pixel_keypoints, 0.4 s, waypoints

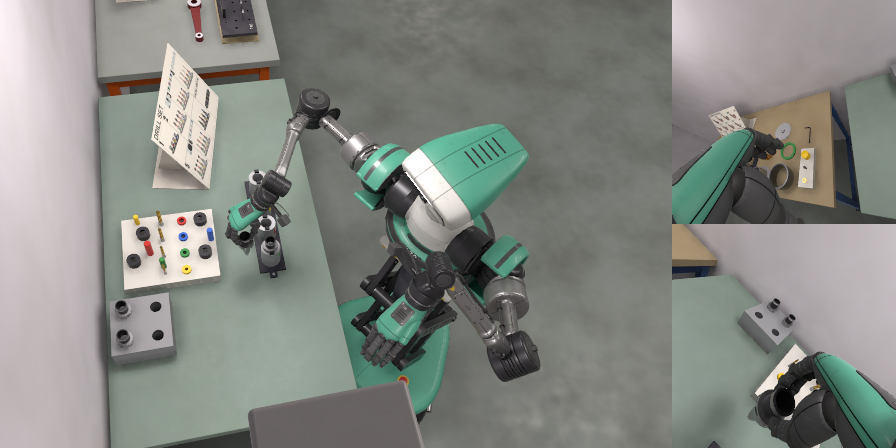R -262 38 1829, -8 52 85, -91 32 -27, 23, tips 14 27 124, 24 66 126, 6 63 125, -11 43 56, -22 42 51. L 106 242 1384, -8 52 85, 71 -57 41, 96, tips 15 12 123, 21 -106 124, 4 -106 125, -13 -107 122, -28 -104 102. Base. Camera 1834, 8 -52 -85

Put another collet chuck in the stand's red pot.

R407484499413514498404520500t503520495i498486496m500494498r500500500l500500500 L557630500566638500530689500 B465508396
